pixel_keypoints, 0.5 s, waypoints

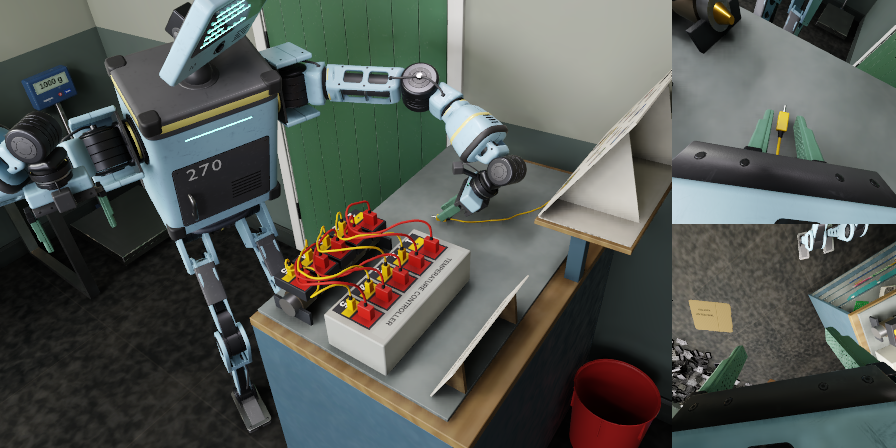R -495 16 1109, 11 79 60, 85 -39 36, 110. L 281 -32 1483, -57 45 69, 38 -60 71, 30. Base. Camera 936, -11 -79 -60

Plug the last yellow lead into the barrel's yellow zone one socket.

R221434500 L640451505609477505604494505 B500500500
